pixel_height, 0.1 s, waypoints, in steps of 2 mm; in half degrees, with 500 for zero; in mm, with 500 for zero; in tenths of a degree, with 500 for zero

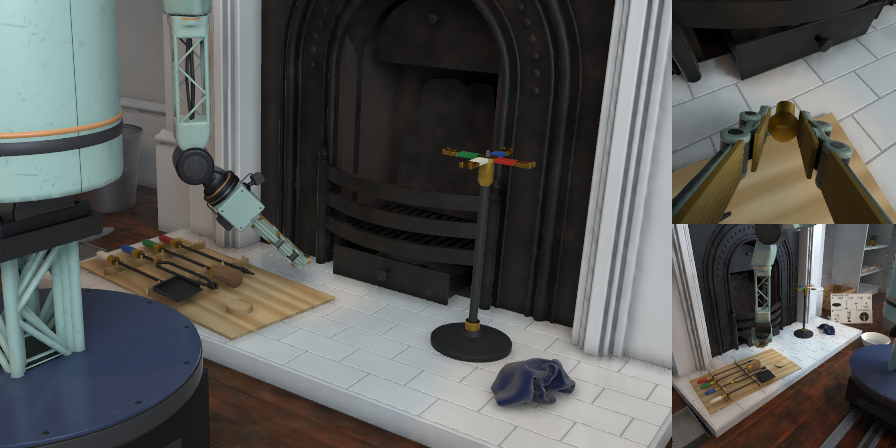R -77 657 1834, 67 71 23, 31 1 -95, 34. Base. Camera 794, 1 30 95, 100 -3 0

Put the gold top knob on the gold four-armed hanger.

R293247079499501500467 B500500500
